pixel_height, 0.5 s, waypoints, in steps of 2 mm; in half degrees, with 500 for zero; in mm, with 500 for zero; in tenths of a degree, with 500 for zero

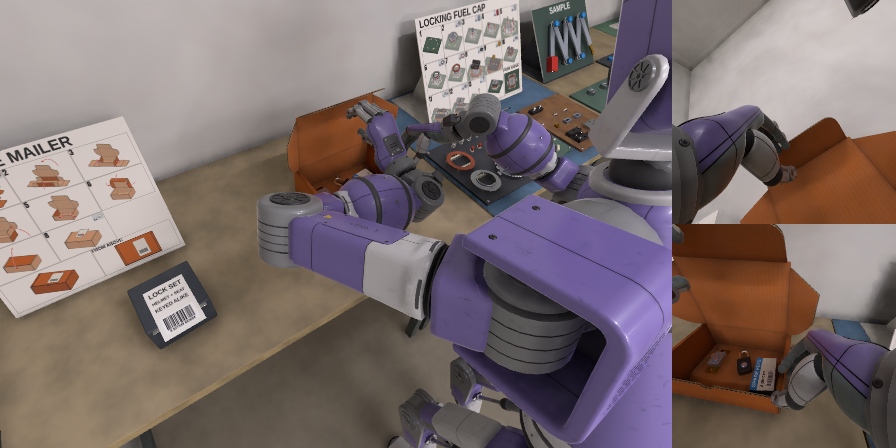R 188 606 712, -42 86 -27, -45 6 89, 30, tips 15 24 125, 21 69 125, 4 69 125, -12 70 122. L 70 461 669, -53 31 79, 17 95 -26, 28, tips 15 -25 124, 21 -68 126, 4 -68 125, -12 -69 122. Base. Camera 1520, 3 77 64, 100 -3 0

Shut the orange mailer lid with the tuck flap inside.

R400164452498500498506t500500500i499513502 L359121529500500500501t500501500i500499500m500500499r500499500
